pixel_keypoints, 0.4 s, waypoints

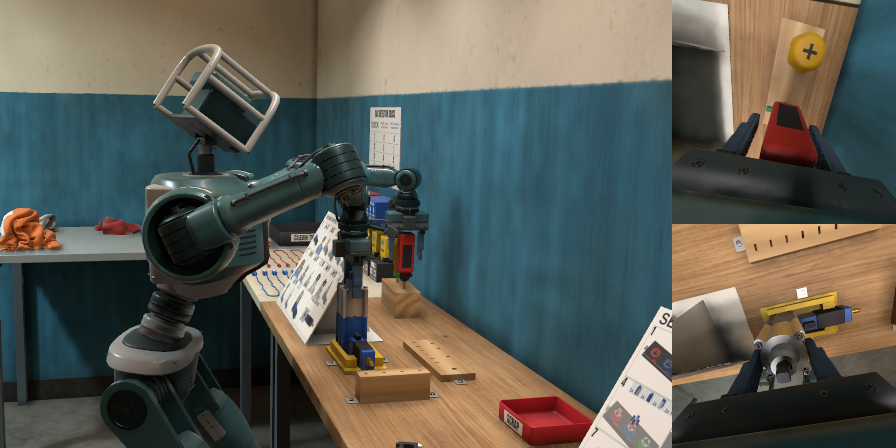R 37 147 1775, -1 99 14, 25 14 -96, 57. L 189 86 2154, -3 99 15, 99 1 14, 66. Base. Camera 548, 2 -99 -14

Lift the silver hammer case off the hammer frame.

R517473494512548492520557497 L571438495584504495554504495 B500500500
